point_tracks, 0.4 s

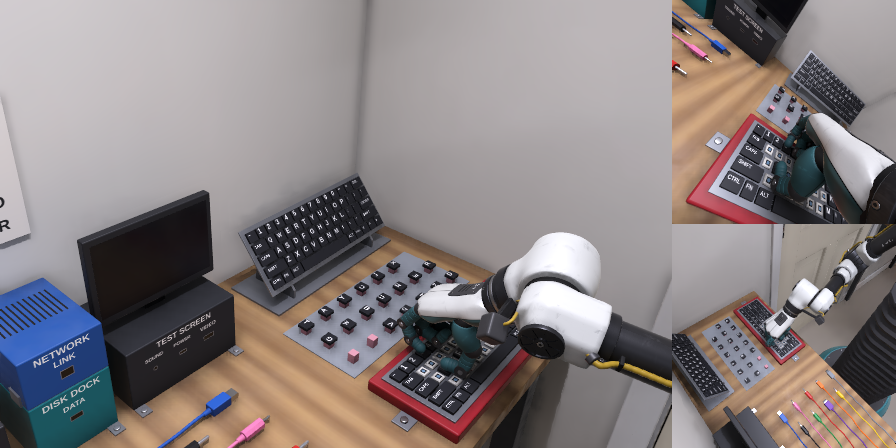R 124 177 793, -12 83 54, -76 -43 50, 13, tips 17 27 106, 17 67 108, 7 43 74, -10 40 66, -21 39 59. Base. Camera 1360, 5 -87 -49
0: (451.8, 287.7, 0.728)
1: (442.1, 366.9, 0.785)
2: (420.9, 353.2, 0.801)
3: (0.017, 0.027, 0.106)
4: (0.017, 0.067, 0.108)
5: (0.007, 0.043, 0.074)
6: (-0.010, 0.040, 0.066)
7: (-0.021, 0.039, 0.059)
base: (0.000, 0.000, 0.000)

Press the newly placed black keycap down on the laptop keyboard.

0: (452.5, 282.4, 0.725)
1: (442.8, 362.5, 0.781)
2: (421.3, 348.7, 0.798)
3: (0.018, 0.027, 0.107)
7: (-0.022, 0.039, 0.059)
